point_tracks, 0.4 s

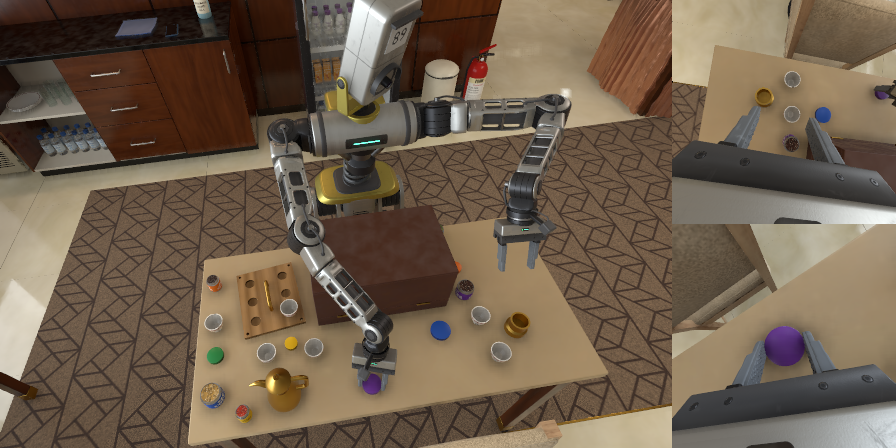R 98 432 1050, -2 86 51, -98 -11 15, 51. L 460 103 987, 8 93 36, -100 9 -1, 64. Base. Camera 1105, -5 -64 -77
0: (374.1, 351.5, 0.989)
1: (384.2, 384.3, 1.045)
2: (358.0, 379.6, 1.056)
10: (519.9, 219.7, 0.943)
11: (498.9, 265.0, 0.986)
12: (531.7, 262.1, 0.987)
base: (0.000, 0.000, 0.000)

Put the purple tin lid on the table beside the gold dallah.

0: (365.5, 340.8, 0.955)
1: (374.4, 375.0, 1.012)
2: (351.3, 370.9, 1.021)
10: (519.9, 219.7, 0.943)
11: (498.9, 264.9, 0.986)
12: (531.7, 262.1, 0.987)
